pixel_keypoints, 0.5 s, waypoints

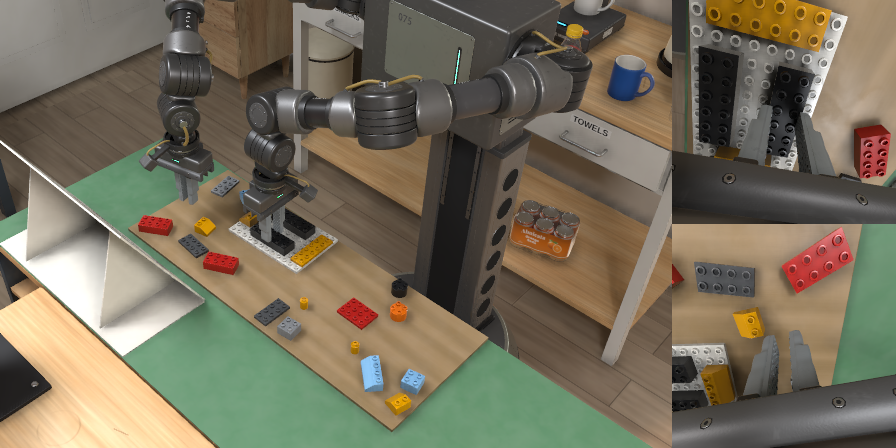R -304 -58 1705, -3 75 66, -87 -34 35, 13. L -129 14 1678, -3 75 66, -64 50 -59, 25. Base. Camera 1172, 3 -75 -66

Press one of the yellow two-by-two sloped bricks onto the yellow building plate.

R352394496 L434430492425510490445489495 B500500500
